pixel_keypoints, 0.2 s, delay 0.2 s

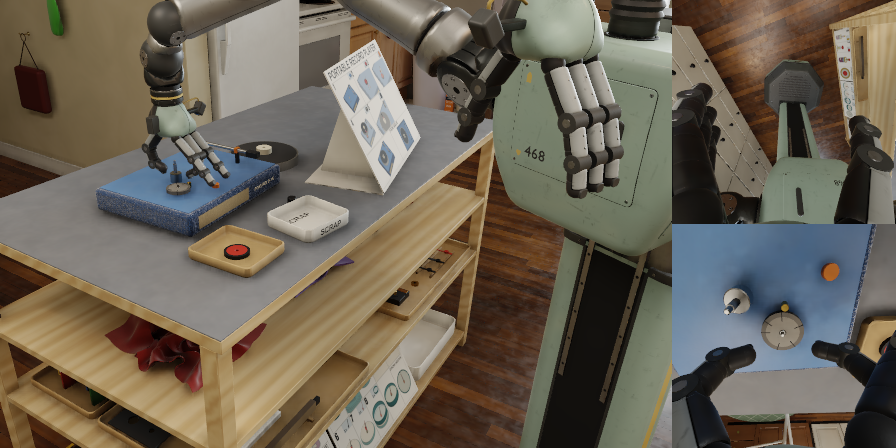R -318 -99 1239, 1 90 44, 90 19 -40, 50, tips 0 -35 130, 23 102 129, 0 33 132, -23 102 129. L 177 -71 579, -3 89 45, -58 -38 72, 126, tips 0 76 145, 23 -74 147, 0 -74 147, -23 -74 147. Camera 573, 3 -89 -45

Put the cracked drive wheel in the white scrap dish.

R335354508328435509357445507t500499500i500500500m500500500r500500501 L711188498630356499756424499
